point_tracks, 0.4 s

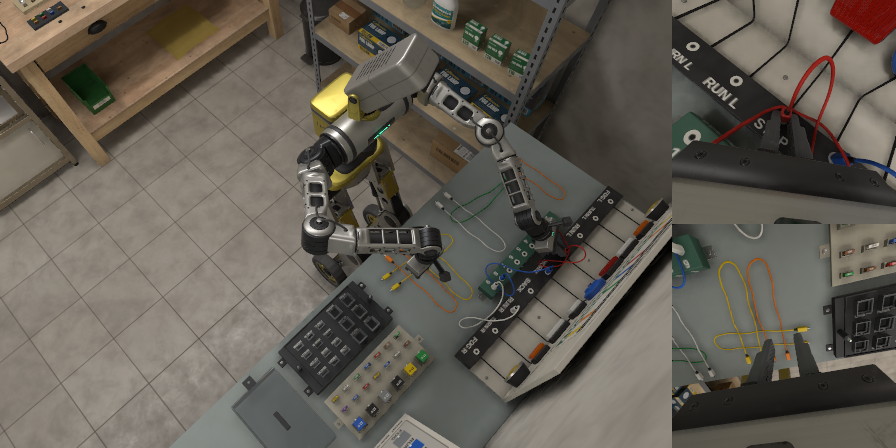R 253 137 1527, 5 45 89, -70 65 -28, 28. L 734 86 1676, 72 49 50, -30 86 -42, 12. Base. Camera 2469, -5 -44 -89
0: (424.9, 253.5, 1.420)
1: (426.0, 264.1, 1.534)
2: (415.4, 275.0, 1.520)
10: (542.1, 231.8, 1.616)
11: (560.7, 253.9, 1.669)
12: (561.8, 245.3, 1.683)
base: (0.000, 0.000, 0.000)

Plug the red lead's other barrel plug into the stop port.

0: (426.2, 254.6, 1.421)
1: (427.0, 265.0, 1.535)
2: (416.4, 275.9, 1.521)
10: (541.5, 233.8, 1.629)
11: (558.9, 254.2, 1.688)
12: (559.7, 248.8, 1.696)
